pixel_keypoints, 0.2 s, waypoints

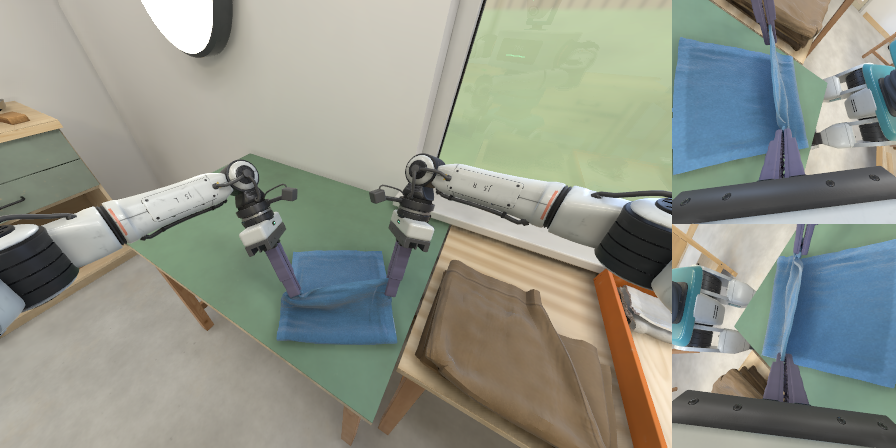R 120 143 532, -21 95 25, -1 -26 97, 3. L -93 143 533, 37 90 23, -1 26 -97, 3. Base. Head 0 41. Camera 531, 0 -75 -66

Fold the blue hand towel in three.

R561526611549598599548593585 L440529608460598599461593585 B500500500
